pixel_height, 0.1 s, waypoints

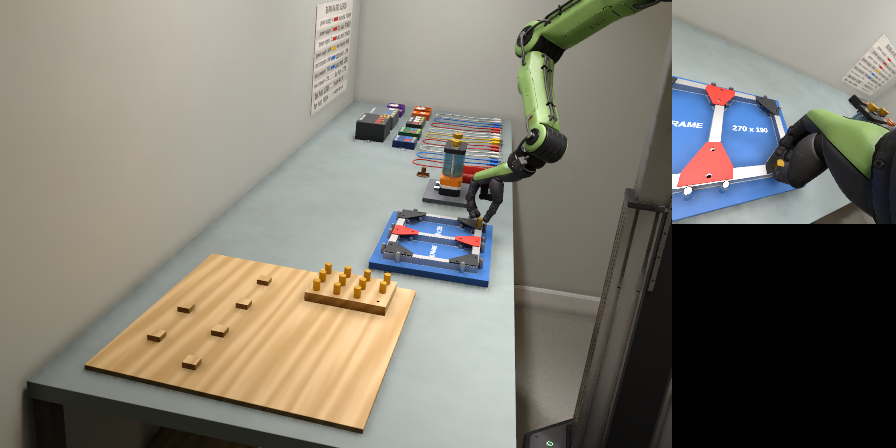R 367 526 1479, -7 100 -1, -68 -4 73, 15, tips 15 32 124, 23 62 126, 7 62 125, -10 41 64. Base. Camera 592, 3 36 93, 100 -7 0

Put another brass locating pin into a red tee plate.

R472210086502488503501t500500500i500500500m500500500r500500501 B500500500
